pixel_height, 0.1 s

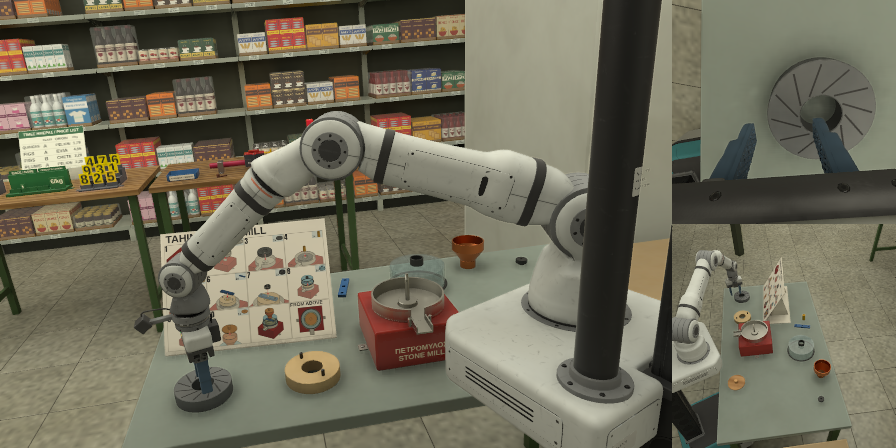R -308 584 844, 0 100 0, -41 1 91, 53. Base. Camera 648, -3 32 95, 100 8 0

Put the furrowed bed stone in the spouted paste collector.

R203378060500500500500 B500500500
